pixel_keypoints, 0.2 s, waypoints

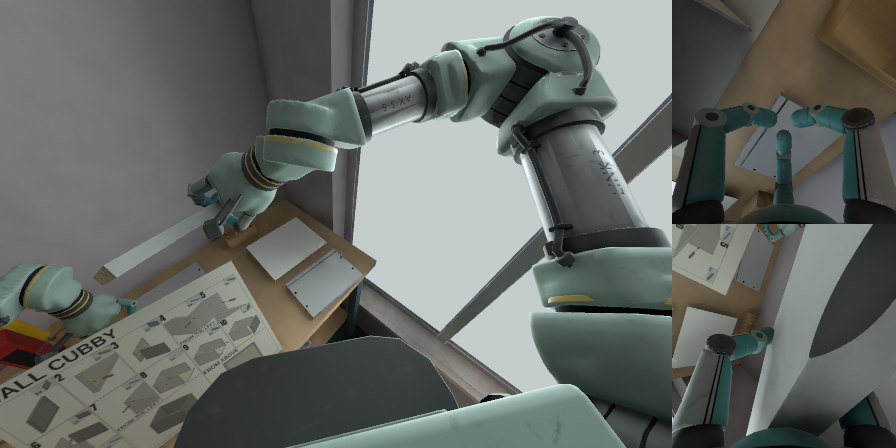R -212 -33 395, -74 26 62, -42 -90 -14, 8, tips 0 -19 146, 7 6 141, -2 7 142. L -550 278 581, -1 70 72, -94 23 -24, 18, tips 0 17 132, 15 -8 133, -15 -9 133. Base. Head -10 46. Camera 1499, 0 -69 -72

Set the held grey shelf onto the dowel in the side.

R412457530375520482369466514t500542466i463476455m531474455 L253629500282661502295655498t500500500i500500500m500500499 B500500501 E500500
